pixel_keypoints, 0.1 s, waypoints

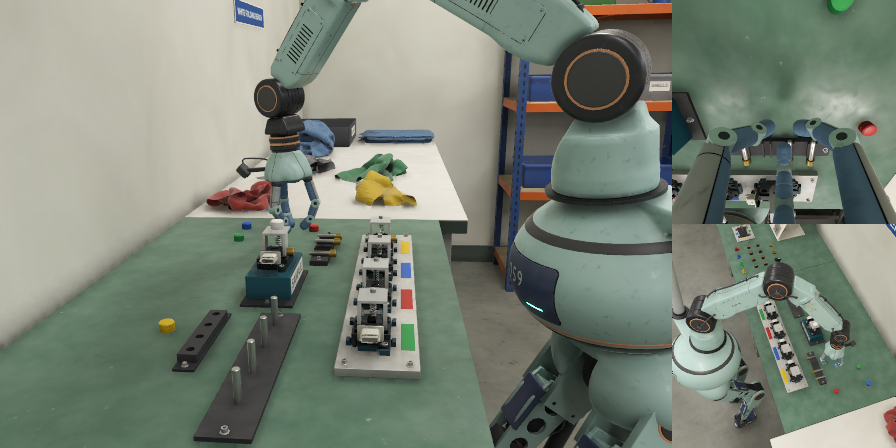R -86 -1 1167, 9 96 26, 58 -26 77, 24, tips 0 -20 147, 17 10 147, -17 10 146. Base. Camera 364, -2 -96 -27

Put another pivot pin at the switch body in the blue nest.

R450410500t500501500i500500500m500500500 B464493500
